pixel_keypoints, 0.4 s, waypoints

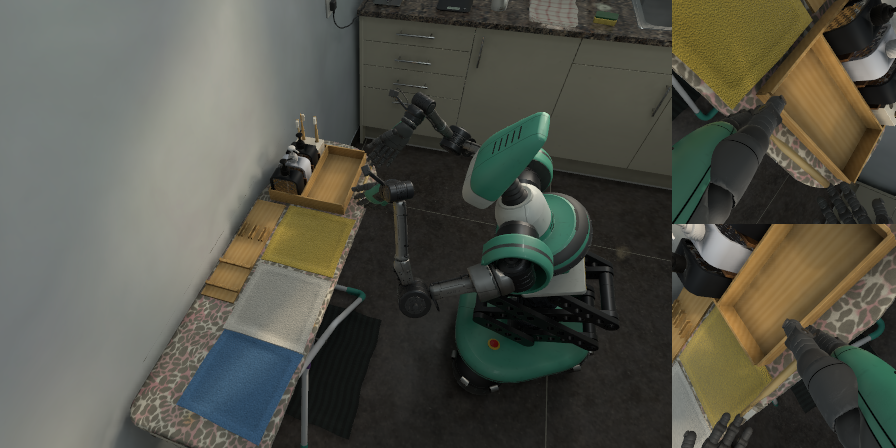R 153 -221 1429, -41 83 -37, -40 20 89, 30, tips 56 104 74, 27 144 97, 5 153 102, -18 145 97, -40 123 85. L 128 -148 1365, 15 -59 79, 56 -61 -56, 28, tips 55 -104 75, 26 -140 101, 5 -154 102, -18 -145 97, -40 -123 85. Base. Camera 1903, -5 -65 -76

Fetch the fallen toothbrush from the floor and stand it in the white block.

R557360500546397503542403493t500500500i500500501m499490510l500500500 L535460503542423504536433498t500500501i500497496m500513512r500500500l500500500 B555507500
